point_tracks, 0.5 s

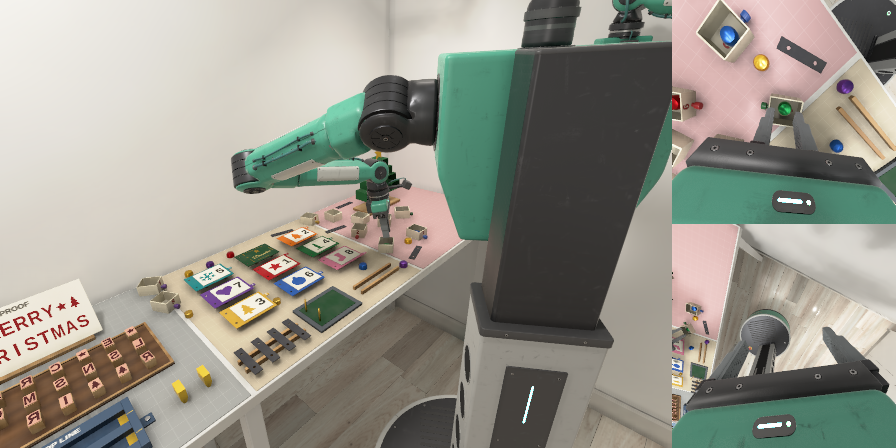R 725 -358 937, 6 90 43, 98 4 -20, 110. L 165 24 1159, 24 89 39, -19 43 -88, 28. Base. Camera 1366, -6 -90 -43
0: (622.2, 36.5, 0.886)
1: (581.5, 88.6, 0.950)
2: (637.3, 86.6, 0.924)
10: (378.5, 196.6, 1.113)
11: (384.9, 233.8, 1.138)
12: (385.9, 227.1, 1.181)
base: (0.000, 0.000, 0.000)

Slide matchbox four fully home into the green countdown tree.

0: (622.2, 36.5, 0.886)
1: (581.4, 88.7, 0.951)
2: (637.3, 86.6, 0.924)
10: (379.0, 192.6, 1.121)
11: (380.8, 232.8, 1.127)
12: (390.3, 221.9, 1.195)
